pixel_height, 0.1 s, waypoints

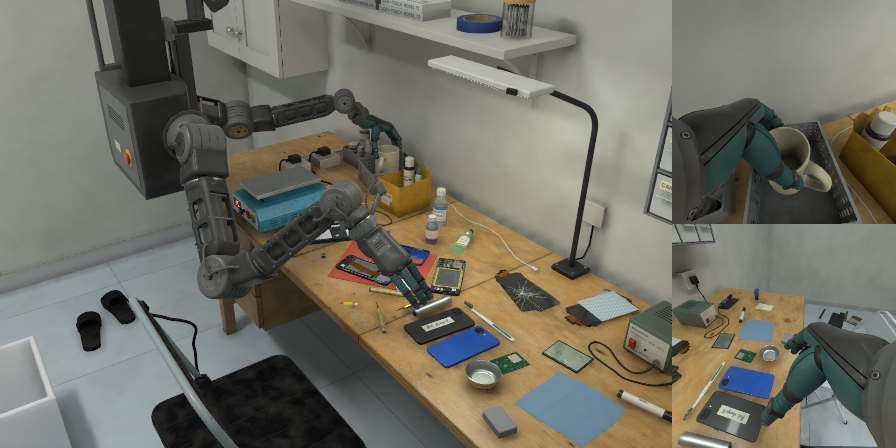R 134 743 1110, 43 88 21, 42 1 -91, 96, tips 15 -12 123, 21 106 124, 4 106 125, -13 107 122. L 151 823 1996, 23 88 -42, -88 0 -48, 71, tips 15 0 125, 21 -86 126, 4 -87 125, -13 -83 122. Camera 929, -1 48 88, 100 3 0

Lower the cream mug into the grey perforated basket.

R410280187 L387155091501499501485t501468499i500521498m500513498r501503500
